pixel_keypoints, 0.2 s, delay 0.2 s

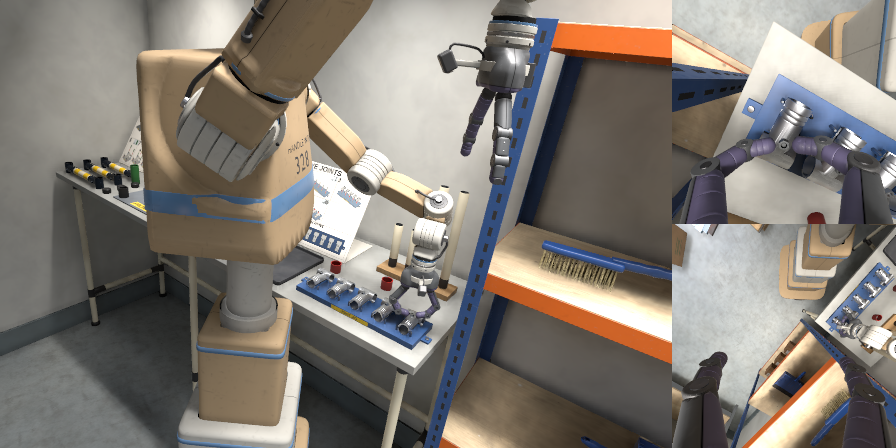R 206 -93 607, -11 91 39, 2 -39 92, 126, tips 0 -74 146, 0 74 147. L 194 240 1090, -11 92 38, -99 -14 4, 16, tips 0 17 130, 0 -16 130. Base. Camera 670, 10 -92 -39

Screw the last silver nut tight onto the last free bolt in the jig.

R664270500659423500629385500 L583577500569636500580639500t500495501i500504501 B500500500
